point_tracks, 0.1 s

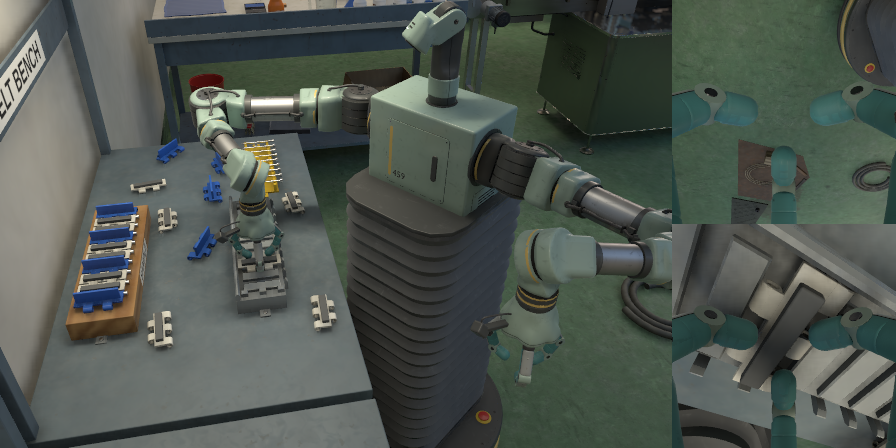R -183 86 1410, 1 80 60, -18 -59 79, 37, tips 0 -27 132, 23 13 132, -23 13 132. L 306 239 991, 1 81 58, -73 -39 56, 38, tips 0 27 133, 23 -13 132, -23 -14 132. Base. Camera 942, -1 -81 -58
0: (253.6, 218.5, 1.338)
1: (259.2, 266.7, 1.387)
2: (257.2, 251.6, 1.432)
3: (0.000, -0.027, 0.132)
4: (0.023, 0.013, 0.132)
5: (-0.023, 0.013, 0.132)
10: (530.6, 313.6, 0.921)
11: (502.4, 356.5, 1.007)
12: (533.4, 374.7, 0.975)
13: (0.000, 0.027, 0.133)
14: (0.023, -0.013, 0.132)
15: (-0.023, -0.014, 0.132)
base: (0.000, 0.000, 0.000)

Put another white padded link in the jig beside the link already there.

0: (252.2, 213.0, 1.328)
1: (257.7, 261.7, 1.377)
2: (256.0, 246.6, 1.422)
10: (530.6, 313.6, 0.921)
11: (502.3, 356.5, 1.007)
12: (533.5, 374.7, 0.974)
14: (0.023, -0.014, 0.132)
